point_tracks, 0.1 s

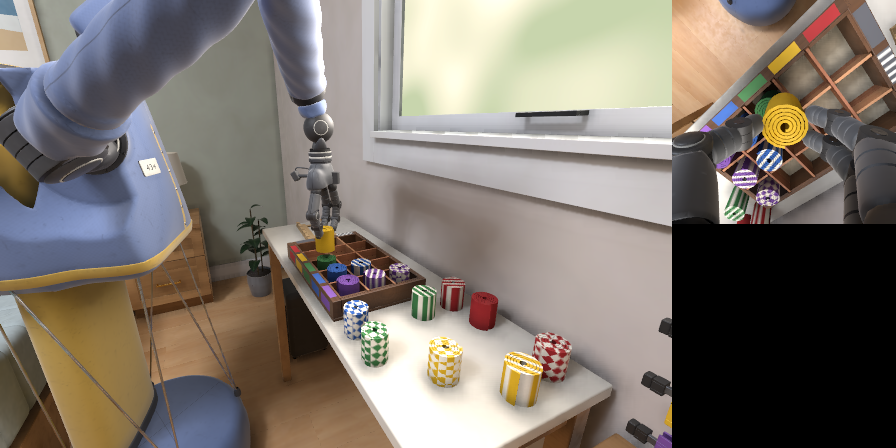R -34 8 885, 4 95 30, 37 -29 88, 44, tips 0 -33 176, 15 33 178, -15 33 178. Base. Camera 434, -3 -95 -31
0: (320.7, 182.9, 0.849)
1: (318.1, 229.5, 0.857)
2: (327.4, 222.5, 0.913)
3: (0.000, -0.033, 0.176)
4: (0.015, 0.033, 0.178)
5: (-0.015, 0.033, 0.178)
base: (0.000, 0.000, 0.000)

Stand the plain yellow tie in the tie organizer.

0: (314.0, 183.9, 0.881)
1: (312.6, 227.9, 0.897)
2: (319.8, 222.7, 0.940)
3: (0.000, -0.021, 0.173)
4: (0.015, 0.023, 0.176)
5: (-0.015, 0.023, 0.176)
